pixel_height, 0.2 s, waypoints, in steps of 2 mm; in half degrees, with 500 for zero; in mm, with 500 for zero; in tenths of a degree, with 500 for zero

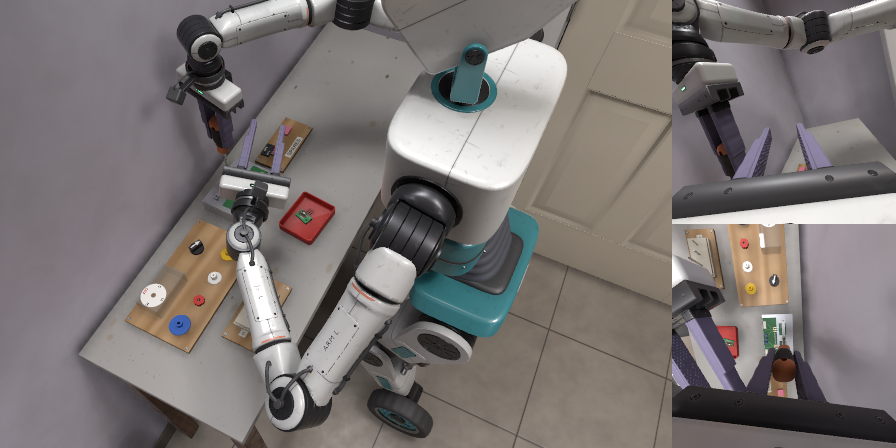R -249 900 780, -5 100 2, -78 -5 63, 33. L -145 868 769, 11 -5 99, 98 20 -10, 47. Base. Camera 1887, -1 85 53, 100 1 0

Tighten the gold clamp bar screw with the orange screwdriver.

R220136492497552501468 L266129509
